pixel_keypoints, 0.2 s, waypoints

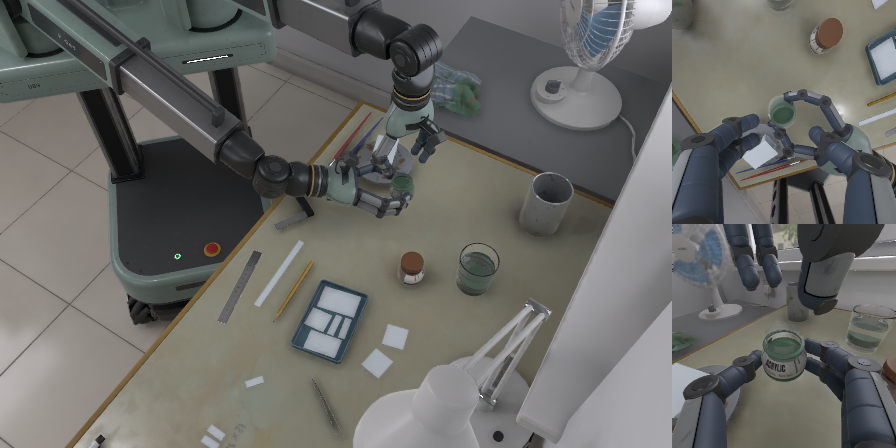R 120 -67 1202, 96 7 26, 10 81 -58, 40, tips 0 -29 145, 12 27 146, -12 28 146. L 122 -114 1136, 1 59 81, -83 46 -32, 54, tips 0 36 146, 12 -35 147, -12 -35 146. Camera 1018, -1 -58 -81

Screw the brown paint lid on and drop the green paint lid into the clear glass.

R501438500561433496564459504t500515496i500487496m500488497 L572331500549418499584390501t500500500i500500500m500499500
